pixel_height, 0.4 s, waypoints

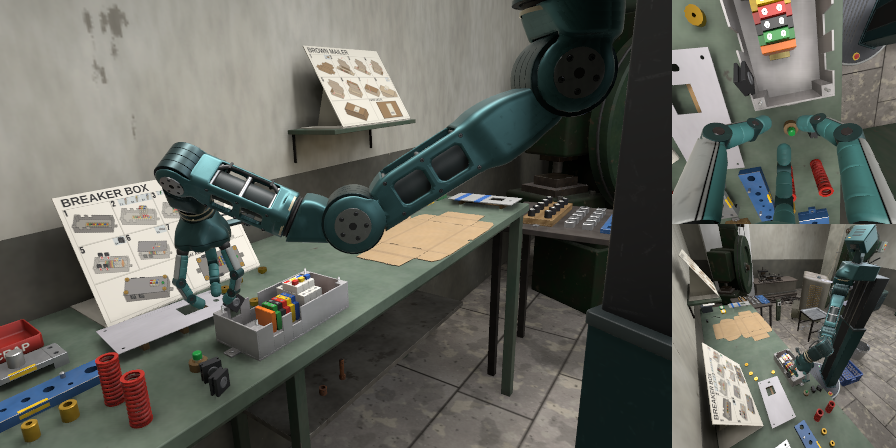R -234 320 726, 5 100 -2, 17 -3 -99, 36, tips 0 -26 153, 22 13 152, -23 13 153. Base. Camera 433, -1 27 96, 100 6 0

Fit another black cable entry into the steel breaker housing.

R206335081501449506501t500500500i500501500m500500500 B500500500
